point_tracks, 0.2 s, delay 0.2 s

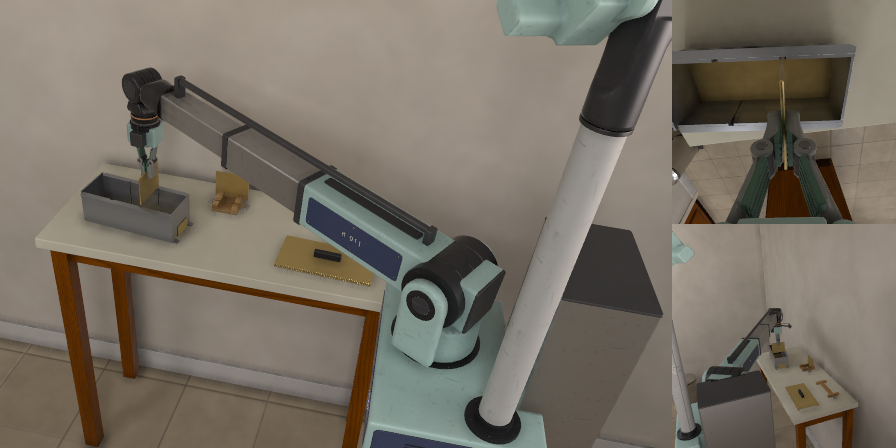R -463 -130 1629, -11 81 58, 96 24 -15, 2. Base. Camera 1050, 11 -81 -58
0: (144.6, 126.8, 1.559)
1: (143.2, 169.3, 1.630)
2: (151.3, 171.3, 1.627)
base: (0.000, 0.000, 0.000)

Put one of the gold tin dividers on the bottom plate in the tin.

0: (144.7, 130.7, 1.564)
1: (143.7, 172.9, 1.635)
2: (151.1, 174.8, 1.632)
